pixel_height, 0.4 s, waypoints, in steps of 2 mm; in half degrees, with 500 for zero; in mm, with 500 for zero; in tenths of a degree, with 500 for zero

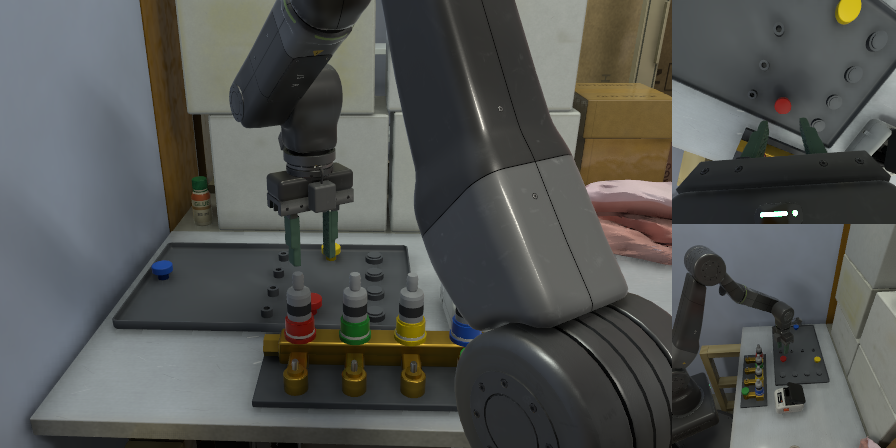R -38 372 774, 0 100 -1, 88 1 48, 44. Base. Camera 1228, 0 39 92, 100 1 0

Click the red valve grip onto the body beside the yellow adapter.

R309290395500496500500
